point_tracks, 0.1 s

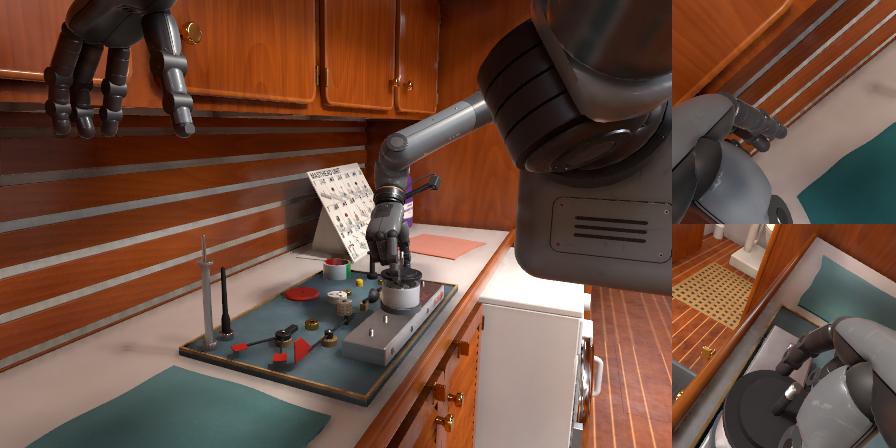R 121 91 926, 19 98 10, -45 17 -87, 51, tips 17 -1 123, 27 88 125, 6 45 63, -14 43 56. L -182 -93 437, 0 98 20, 87 10 -49, 96, tips 17 13 122, 29 -106 123, 6 -107 125, -18 -107 121. Base. Camera 390, -1 -98 -20
0: (386.5, 209.2, 0.914)
1: (403.3, 265.3, 0.957)
2: (390.9, 274.9, 0.895)
3: (0.017, -0.001, 0.123)
4: (0.027, 0.088, 0.125)
5: (0.006, 0.045, 0.063)
6: (-0.014, 0.043, 0.056)
10: (123.7, -20.4, 0.413)
11: (180.5, 121.1, 0.408)
12: (96.4, 121.9, 0.465)
13: (0.017, 0.013, 0.122)
14: (0.029, -0.106, 0.123)
15: (0.006, -0.107, 0.125)
16: (-0.018, -0.107, 0.121)
base: (0.000, 0.000, 0.000)

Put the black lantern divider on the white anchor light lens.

0: (386.6, 212.9, 0.915)
1: (401.9, 269.7, 0.952)
2: (392.1, 277.4, 0.903)
3: (0.020, 0.024, 0.123)
4: (0.024, 0.066, 0.123)
6: (-0.013, 0.043, 0.056)
10: (124.1, -20.8, 0.412)
11: (180.9, 120.9, 0.408)
12: (96.7, 121.7, 0.465)
